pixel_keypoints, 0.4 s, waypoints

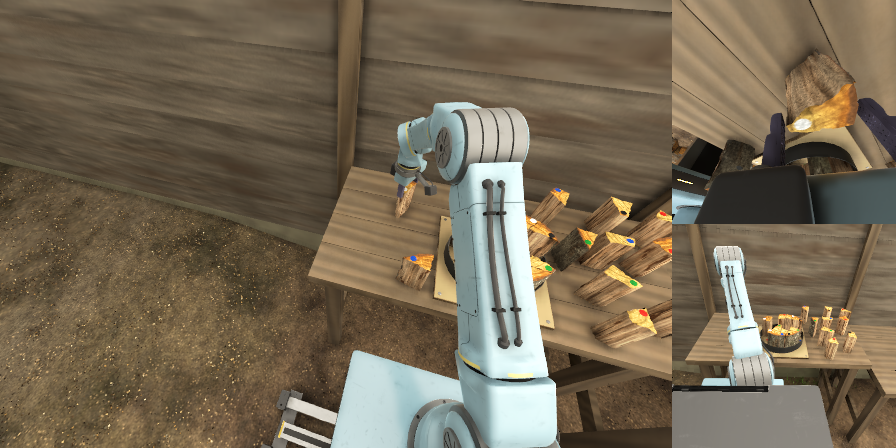R 198 -95 857, 0 62 79, 68 -58 45, 72. Base. Camera 733, 0 -62 -79

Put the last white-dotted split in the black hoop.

R572405500559459511568445490 B500500500
